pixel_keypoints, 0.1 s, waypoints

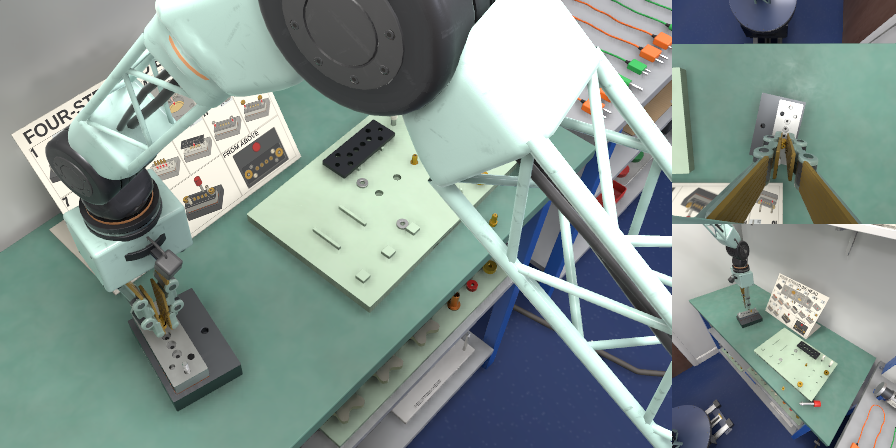R -247 130 1061, -1 61 79, -78 49 -38, 8. Camera 1041, 0 -61 -79

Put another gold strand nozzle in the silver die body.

R310574512333638509321650512
